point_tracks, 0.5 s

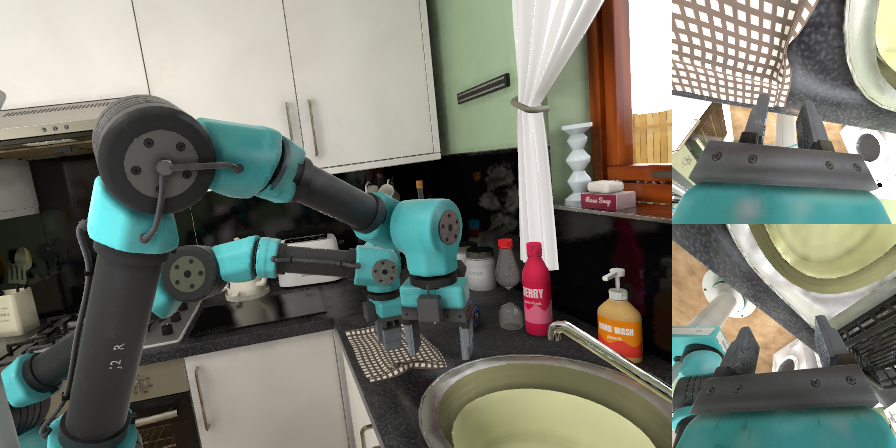R 162 189 637, 14 98 15, 89 -6 -44, 70. L 119 259 917, 13 98 15, 20 12 -97, 36. Camera 488, -13 -98 -14
0: (431.3, 269.9, 0.620)
1: (410.9, 342.0, 0.657)
2: (469.0, 346.3, 0.618)
10: (382.5, 287.5, 0.899)
11: (392.5, 343.9, 0.890)
12: (384.3, 334.0, 0.944)

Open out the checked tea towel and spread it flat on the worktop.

0: (431.2, 269.9, 0.620)
1: (410.8, 342.0, 0.658)
2: (468.8, 346.2, 0.618)
10: (371.1, 299.9, 0.926)
11: (380.7, 354.9, 0.916)
12: (373.5, 344.6, 0.971)
